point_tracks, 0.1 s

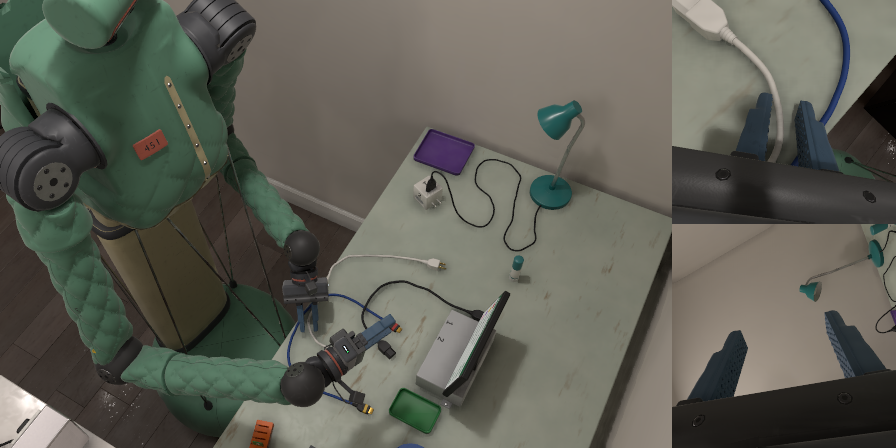R 104 211 1481, 82 -52 26, -4 39 92, 69. L -68 259 1821, 7 96 26, -100 7 2, 22. Camera 1663, -6 -57 -82
0: (337.9, 358.3, 1.450)
1: (387.7, 319.5, 1.440)
2: (383.1, 330.8, 1.522)
10: (304.0, 280.7, 1.790)
11: (299.8, 325.8, 1.822)
12: (316.3, 324.6, 1.821)

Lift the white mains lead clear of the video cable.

0: (337.9, 358.1, 1.450)
1: (387.6, 319.4, 1.440)
2: (383.1, 330.6, 1.522)
10: (304.4, 282.7, 1.797)
11: (300.2, 327.6, 1.829)
12: (316.6, 326.4, 1.828)
